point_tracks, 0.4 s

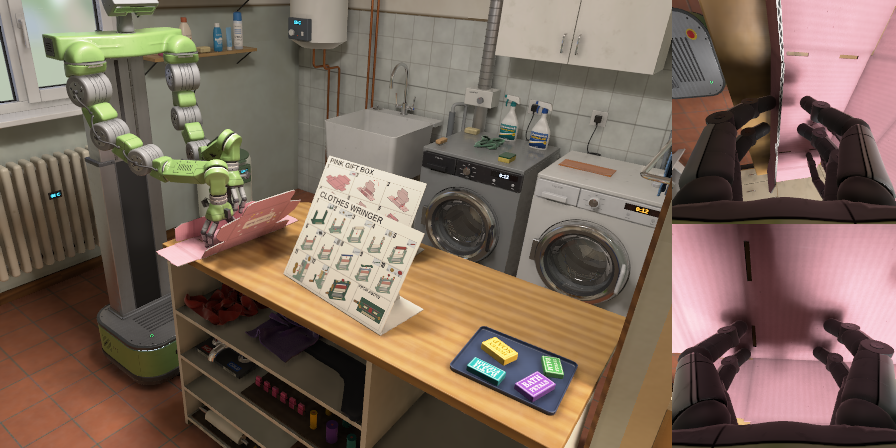R -403 60 1878, -2 91 42, 63 -31 71, 85, tips 19 -48 147, 18 52 146, -18 44 146, -18 -51 146. L -389 -54 1999, 0 97 23, 75 16 -65, 26, tips 18 25 147, 18 -16 145, -18 -25 147, -18 25 147. Base. Camera 1739, 4 -90 -43
0: (218.2, 208.7, 1.827)
1: (208.8, 245.1, 1.841)
2: (232.0, 235.1, 1.915)
3: (0.019, -0.048, 0.147)
4: (0.018, 0.052, 0.146)
5: (-0.018, 0.044, 0.146)
6: (-0.018, -0.051, 0.146)
10: (229.9, 177.0, 1.972)
11: (235.1, 209.5, 1.985)
12: (227.6, 207.9, 2.014)
13: (0.018, 0.025, 0.147)
14: (0.018, -0.016, 0.145)
15: (-0.018, -0.025, 0.147)
16: (-0.018, 0.025, 0.147)
base: (0.000, 0.000, 0.000)

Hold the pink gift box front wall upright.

0: (217.7, 212.3, 1.834)
1: (208.5, 248.2, 1.849)
2: (230.8, 238.4, 1.921)
3: (0.019, -0.049, 0.147)
4: (0.018, 0.048, 0.147)
5: (-0.018, 0.049, 0.147)
6: (-0.018, -0.049, 0.146)
10: (226.9, 177.2, 1.988)
11: (231.8, 209.7, 2.000)
12: (223.3, 207.5, 2.033)
13: (0.018, 0.024, 0.147)
14: (0.018, -0.024, 0.147)
15: (-0.018, -0.024, 0.147)
